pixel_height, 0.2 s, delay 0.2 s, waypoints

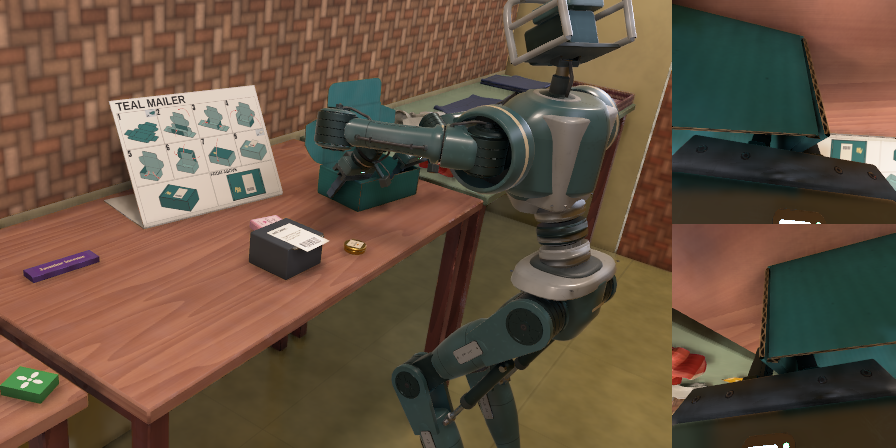R 255 692 1925, -30 86 41, -72 7 -69, 26. L 74 695 1754, -45 86 25, -68 -14 -72, 25. Base. Camera 723, 4 41 91, 99 -10 0

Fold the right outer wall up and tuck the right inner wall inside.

R398180012502503497498 L332198010501500501499 B500500499
